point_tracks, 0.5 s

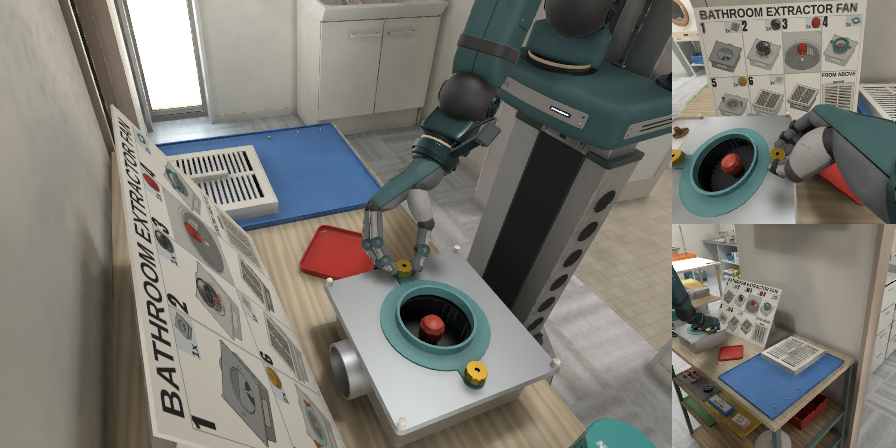R 88 51 565, 11 99 1, -99 11 3, 17, tips 15 30 124, 21 61 125, 5 61 124. Base. Camera 496, 5 -77 -64
0: (391.6, 171.1, 0.564)
1: (415.7, 260.4, 0.564)
2: (387.8, 263.4, 0.565)
3: (0.015, 0.030, 0.124)
4: (0.021, 0.061, 0.125)
5: (0.005, 0.061, 0.124)
base: (0.000, 0.000, 0.000)

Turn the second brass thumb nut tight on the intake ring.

0: (412.8, 183.4, 0.494)
1: (414.3, 256.2, 0.575)
2: (392.2, 271.7, 0.549)
3: (0.015, 0.026, 0.124)
4: (0.021, 0.068, 0.125)
5: (0.005, 0.066, 0.125)
